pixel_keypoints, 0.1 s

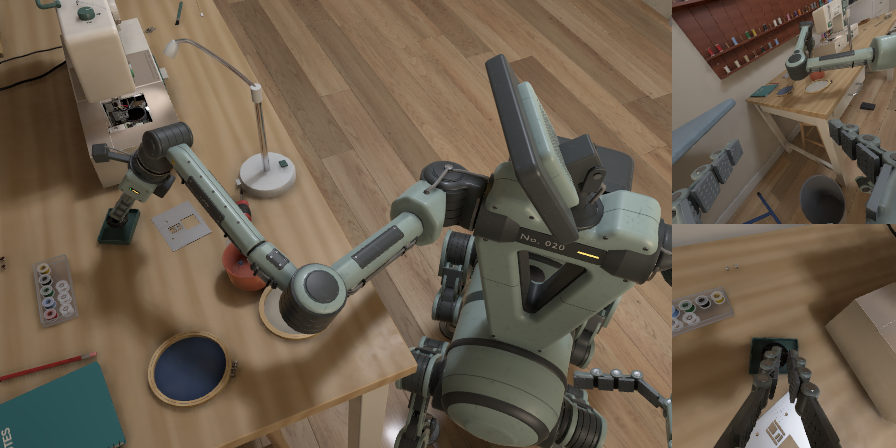R -400 -30 1150, -55 42 72, 24 -75 61, 11. L 295 243 768, -92 1 39, 31 -58 75, 116. Camera 913, -1 -64 -77

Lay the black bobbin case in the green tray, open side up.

R307432503284484505290469502
